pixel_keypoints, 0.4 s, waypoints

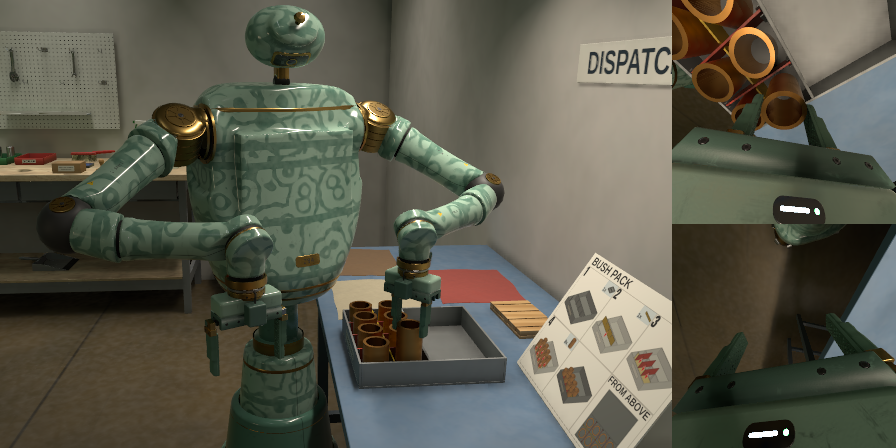R -152 233 1031, -1 97 24, 84 -12 53, 110. L 156 218 1265, -2 97 25, 77 17 -62, 56. Base. Camera 634, 1 -97 -24

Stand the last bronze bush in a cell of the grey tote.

R410602500376713500445686500 L575577502586664504560651499 B500500500
